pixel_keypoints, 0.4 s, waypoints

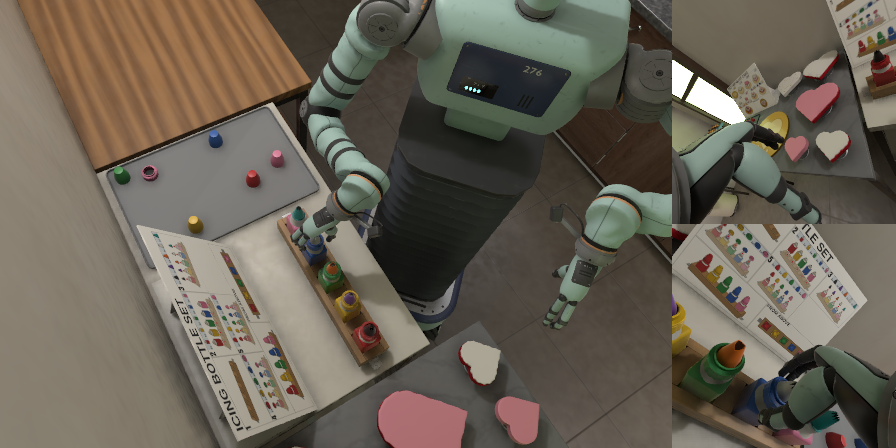R -43 39 1121, -7 43 90, -95 25 -19, 46, tips 13 10 105, 18 68 105, 3 69 105. L 401 136 958, -7 43 90, 31 -85 43, 81, tips 13 10 103, 18 -89 104, 3 -90 105. Base. Camera 1137, 7 -44 -90

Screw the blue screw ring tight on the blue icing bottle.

R480486500484506506472540495t500500500i500499500m500500500 L746574500717571500710645500 B500500500
